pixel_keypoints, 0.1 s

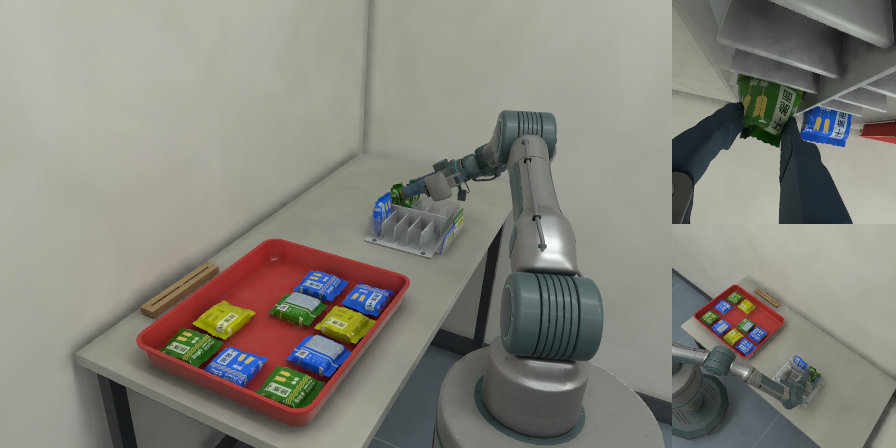R 202 -91 1627, -82 31 49, -38 34 -86, 47. Base. Camera 770, 2 -89 -46

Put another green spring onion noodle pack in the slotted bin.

R609431501573448499567457503 B500500500
